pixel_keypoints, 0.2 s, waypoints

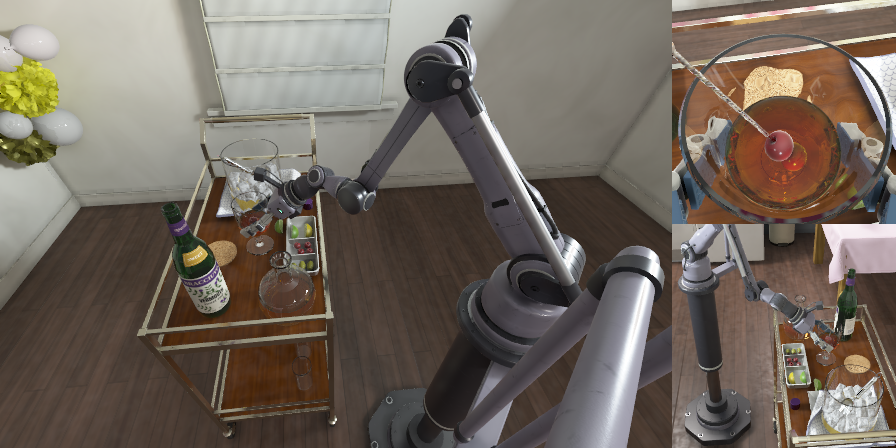R -217 -10 805, -78 39 49, 12 -68 73, 82. Camera 1392, 0 -73 -68

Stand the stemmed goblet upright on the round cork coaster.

R448462497409510502421475493
